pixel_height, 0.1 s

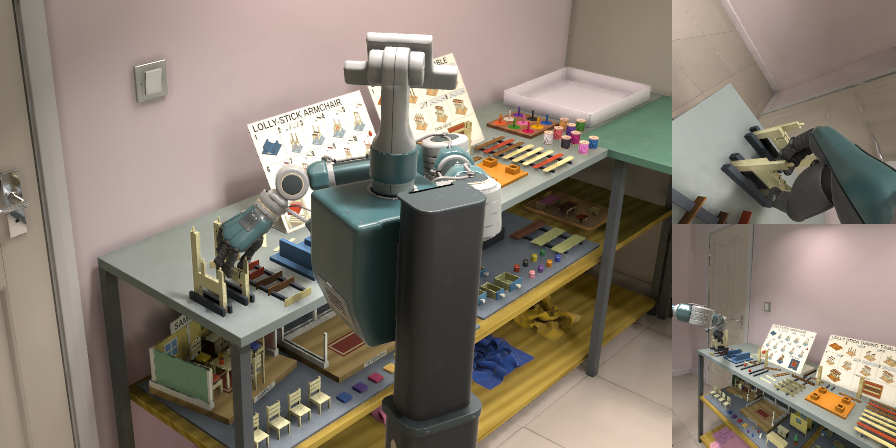R -209 964 1798, -31 91 27, -69 -2 -73, 22, tips 15 28 124, 24 66 125, 6 65 125, -10 40 66, -21 39 60. Base. Camera 1037, 0 43 90, 100 -1 0

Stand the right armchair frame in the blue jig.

R234266072500500500499t500502500i500499500m500498500r500500500l500500500
